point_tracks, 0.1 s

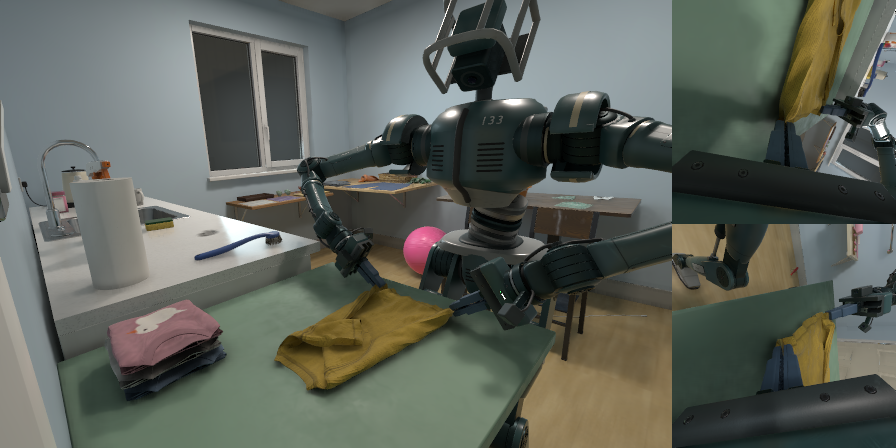R 102 143 781, 60 67 -44, 36 -72 -60, 2. L 239 164 635, -54 46 71, -44 -87 23, 2. Base. Camera 1182, -5 -97 -23
0: (346.8, 247.6, 0.834)
1: (375.5, 285.7, 0.788)
2: (379.6, 280.0, 0.774)
10: (514.5, 287.1, 0.550)
11: (454.5, 301.7, 0.637)
12: (460.6, 312.4, 0.632)
base: (0.000, 0.000, 0.000)

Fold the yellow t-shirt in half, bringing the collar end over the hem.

0: (346.0, 246.4, 0.834)
1: (374.8, 284.1, 0.787)
2: (378.4, 279.0, 0.775)
10: (515.3, 286.1, 0.549)
11: (455.0, 300.9, 0.636)
12: (461.2, 311.7, 0.631)
